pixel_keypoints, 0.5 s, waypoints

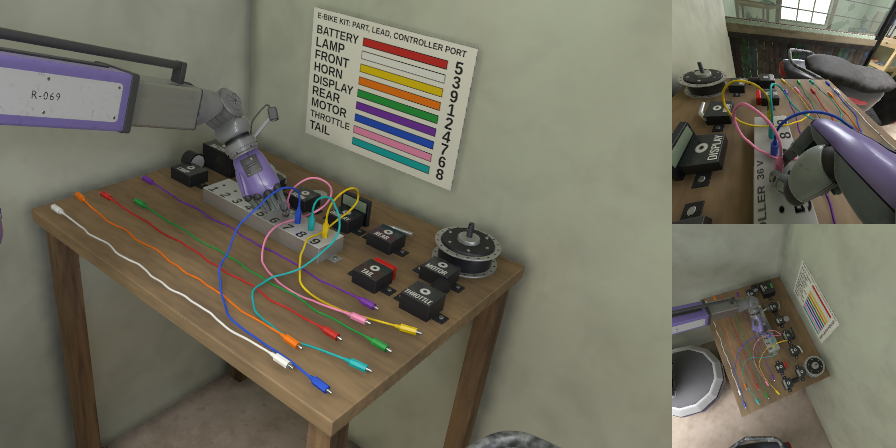R -106 -32 1311, 34 67 66, 32 58 -75, 0, tips 19 37 122, 16 59 122, 7 32 70, -8 28 64, -17 31 56. Base. Camera 663, 9 -87 -48

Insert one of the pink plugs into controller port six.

R419411512445473507448481503t500528486i505476490m500500500r500500500l501500501 B500500500
